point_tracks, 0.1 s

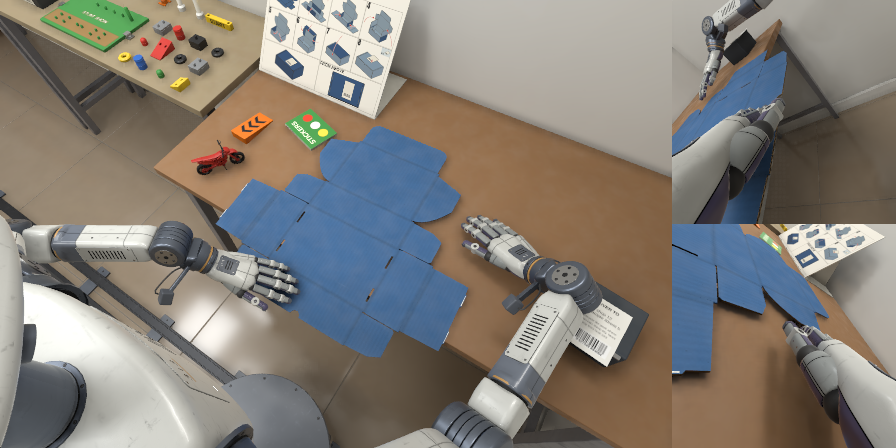R 343 91 884, -4 33 94, -43 -86 28, 29, tips 56 104 74, 27 143 96, 4 153 102, -17 145 97, -40 121 88. L -184 161 895, 25 53 81, -94 -6 33, 29, tips 55 -104 75, 27 -141 100, 4 -154 101, -18 -145 97, -40 -123 85. Base. Camera 1588, -5 -50 -86
0: (511.3, 248.8, 0.771)
1: (492.2, 272.8, 0.877)
2: (480.5, 253.5, 0.891)
3: (0.056, 0.104, 0.074)
4: (0.027, 0.143, 0.096)
5: (0.004, 0.153, 0.102)
6: (-0.017, 0.145, 0.097)
7: (-0.040, 0.121, 0.088)
10: (230.3, 270.8, 0.797)
11: (245.6, 291.8, 0.903)
12: (264.2, 294.3, 0.887)
13: (0.055, -0.104, 0.075)
14: (0.027, -0.141, 0.100)
15: (0.004, -0.154, 0.101)
16: (-0.018, -0.145, 0.097)
17: (-0.040, -0.123, 0.085)
base: (0.000, 0.000, 0.000)

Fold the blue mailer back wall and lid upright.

0: (510.4, 249.0, 0.772)
1: (491.5, 272.8, 0.878)
2: (480.0, 253.7, 0.892)
4: (0.027, 0.143, 0.097)
5: (0.005, 0.153, 0.102)
6: (-0.018, 0.145, 0.098)
7: (-0.040, 0.123, 0.085)
10: (234.3, 271.2, 0.813)
11: (248.8, 291.8, 0.918)
12: (267.0, 294.2, 0.903)
14: (0.027, -0.143, 0.097)
15: (0.004, -0.153, 0.103)
